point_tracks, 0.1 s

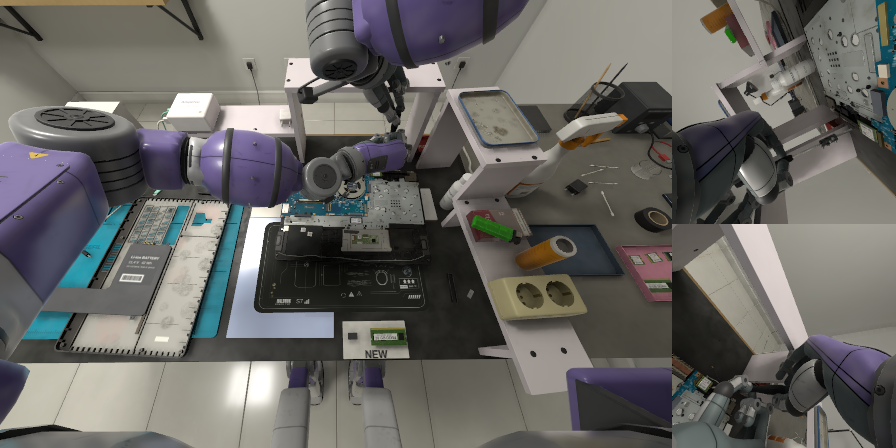R 118 -219 442, 58 43 69, 15 -89 43, 20, tips 15 30 124, 24 65 125, 6 64 125, -10 40 62. L 125 -196 500, 29 -78 56, -96 -23 18, 0, tips 17 -38 106, 19 -56 109, 7 -45 63, -11 -42 56. Base. Head 0 63. Camera 500, 0 -46 -89
0: (364.8, 54.1, 0.359)
1: (394.2, 119.0, 0.433)
2: (394.9, 105.4, 0.451)
3: (0.015, 0.030, 0.124)
4: (0.024, 0.065, 0.125)
5: (0.006, 0.064, 0.125)
6: (-0.010, 0.040, 0.062)
10: (381.6, 170.0, 0.433)
11: (386.5, 134.7, 0.502)
12: (395.5, 136.2, 0.499)
13: (0.017, -0.038, 0.106)
14: (0.019, -0.056, 0.109)
15: (0.007, -0.045, 0.063)
16: (-0.011, -0.042, 0.056)
base: (0.000, 0.000, 0.000)
head: (-0.001, 1.099)

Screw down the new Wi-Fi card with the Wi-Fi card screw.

0: (368.2, 66.2, 0.346)
1: (399.1, 119.9, 0.433)
2: (390.8, 106.6, 0.451)
3: (0.015, 0.029, 0.125)
4: (0.023, 0.065, 0.125)
6: (-0.010, 0.040, 0.066)
10: (381.5, 170.9, 0.435)
11: (386.2, 135.8, 0.504)
12: (395.4, 137.3, 0.501)
13: (0.022, -0.065, 0.084)
14: (0.026, -0.028, 0.083)
15: (0.007, -0.044, 0.063)
head: (-0.002, 1.097)
